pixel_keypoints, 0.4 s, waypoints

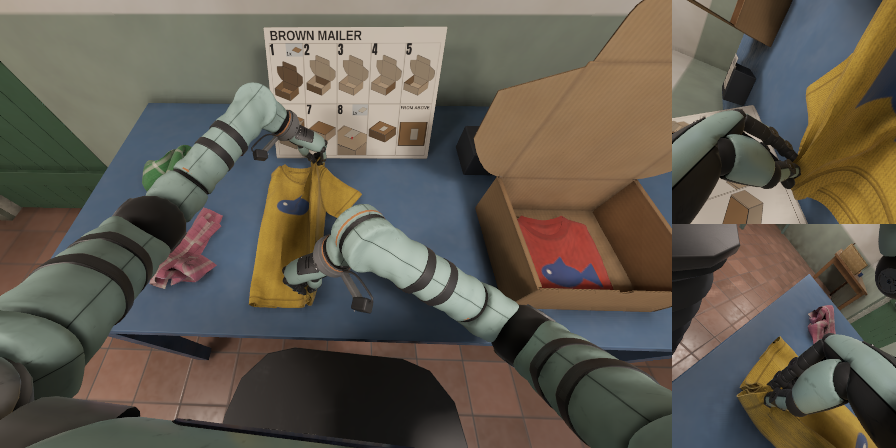R -56 121 519, 1 53 85, -100 -2 3, 0, tips 13 32 105, 18 43 106, 3 41 105. L -52 -160 695, 2 29 96, -100 -3 3, 0, tips 13 -37 104, 19 -48 105, 4 -30 100. Base. Head 6 52. Camera 566, -1 -53 -85

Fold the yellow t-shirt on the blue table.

R438542437458587450444586451t505539476i497474485m502488493 L457343455461391463469391463t506465477i498523488m501503497 B500500500
